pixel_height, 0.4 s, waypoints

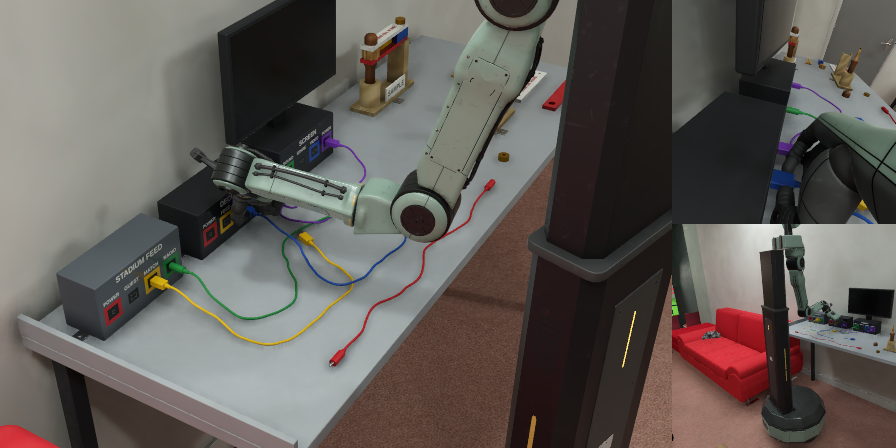R -174 1035 1576, -28 92 27, 65 -3 76, 6, tips 19 38 128, 24 74 132, 8 54 76, -14 51 67. Base. Camera 1073, 0 56 83, 100 0 0

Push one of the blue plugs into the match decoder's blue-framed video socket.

R251210049500500500508t501493500i499508498m500499504r500499504 B500500500
